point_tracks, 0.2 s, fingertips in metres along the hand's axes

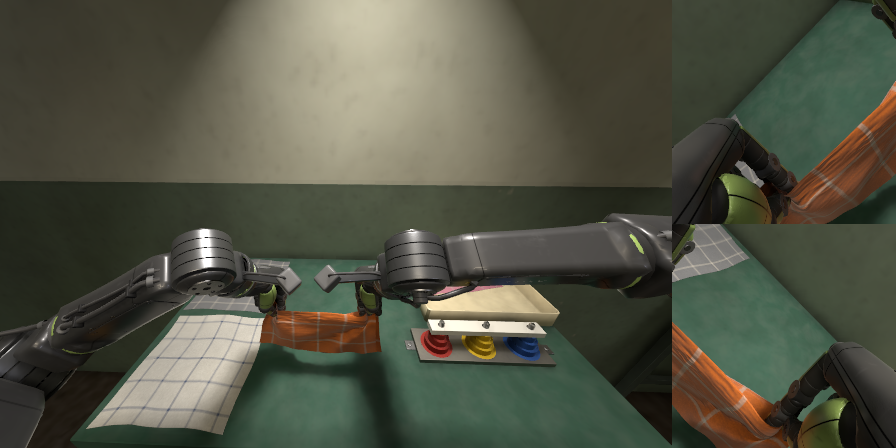R 57 175 440, -1 89 45, -17 -44 88, 0, tips 7 50 118, 21 43 123, 4 63 125, -13 47 122, -28 85 110. L -119 178 446, 1 90 44, -24 43 -87, 0, tips 10 -49 119, 22 -50 126, 4 -67 123, -13 -52 122, -28 -54 109. Base. Camera 1308, 0 -90 -44
0: (369.0, 262.2, 0.386)
1: (365.6, 316.2, 0.431)
2: (362.7, 308.2, 0.448)
3 thumb: (0.007, 0.050, 0.118)
4 index: (0.021, 0.043, 0.123)
5 middle: (0.004, 0.063, 0.125)
6 ring: (-0.013, 0.047, 0.122)
7 little: (-0.028, 0.085, 0.110)
10: (266.7, 263.0, 0.394)
11: (272.7, 316.4, 0.438)
12: (277.5, 308.6, 0.455)
13 thumb: (0.010, -0.049, 0.119)
14 index: (0.022, -0.050, 0.126)
15 middle: (0.004, -0.067, 0.123)
16 ring: (-0.013, -0.052, 0.122)
17 little: (-0.028, -0.054, 0.109)
base: (0.000, 0.000, 0.000)

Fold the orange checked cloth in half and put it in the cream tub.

0: (373.4, 253.4, 0.385)
1: (369.9, 308.6, 0.429)
2: (366.6, 300.8, 0.447)
3 thumb: (0.019, 0.072, 0.106)
4 index: (0.018, 0.026, 0.114)
5 middle: (0.005, 0.052, 0.120)
10: (269.0, 253.9, 0.390)
11: (274.8, 308.7, 0.434)
12: (279.6, 301.2, 0.451)
13 thumb: (0.020, -0.073, 0.105)
14 index: (0.019, -0.027, 0.114)
15 middle: (0.004, -0.064, 0.122)
